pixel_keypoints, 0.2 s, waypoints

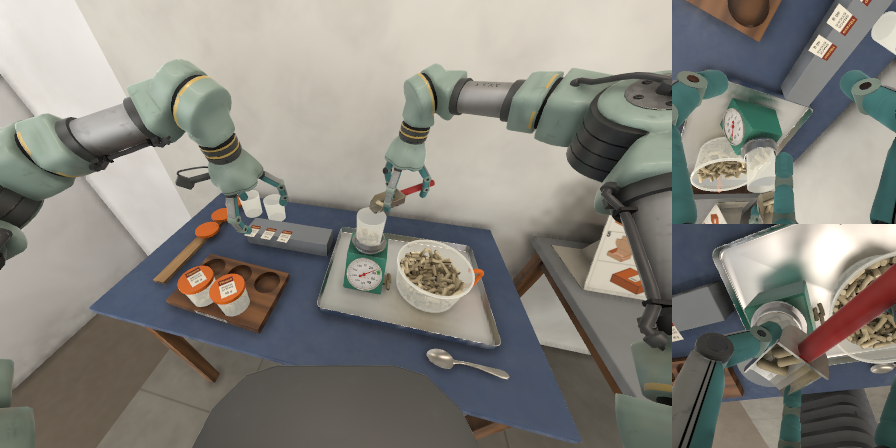R 154 -87 598, -8 68 73, 49 66 -56, 89, tips 0 -11 147, 68 41 144, -54 42 145. L -177 -36 504, 8 56 83, -74 -53 42, 96, tips 0 56 146, 48 -28 147, -49 -28 146. Base. Head 0 40. Camera 1368, 0 -76 -65

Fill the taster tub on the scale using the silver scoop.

R546389455542429472567456476t500522486i498490502m505479502 L397413501406455503438497499t500500500i500500500m500500500 B500500500 E500500
